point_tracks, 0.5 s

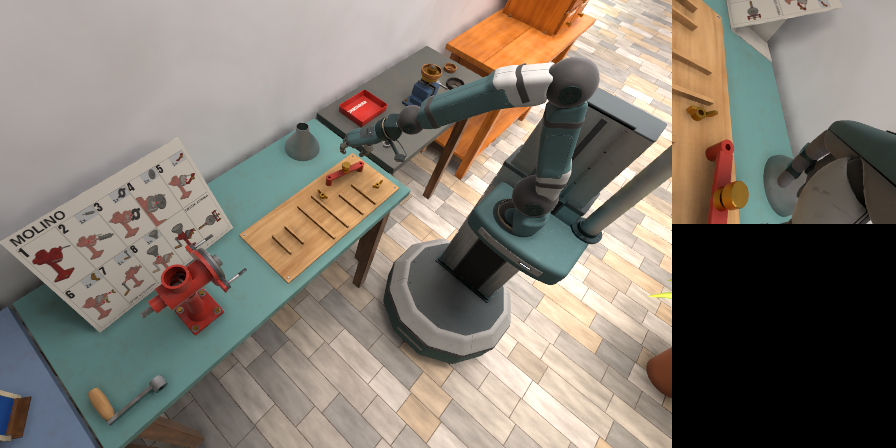R 53 -224 1157, -18 25 95, -98 -13 -15, 25, tips 15 19 124, 15 74 125, 6 43 74. Base. Camera 944, 9 -55 -83
0: (361.4, 132.9, 1.043)
1: (359.0, 152.6, 1.161)
2: (345.1, 150.4, 1.154)
3: (0.015, 0.019, 0.124)
4: (0.015, 0.074, 0.125)
5: (0.006, 0.043, 0.074)
base: (0.000, 0.000, 0.000)

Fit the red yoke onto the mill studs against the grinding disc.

0: (355.3, 144.9, 1.070)
1: (353.1, 162.3, 1.188)
2: (339.4, 160.5, 1.181)
5: (0.006, 0.044, 0.074)
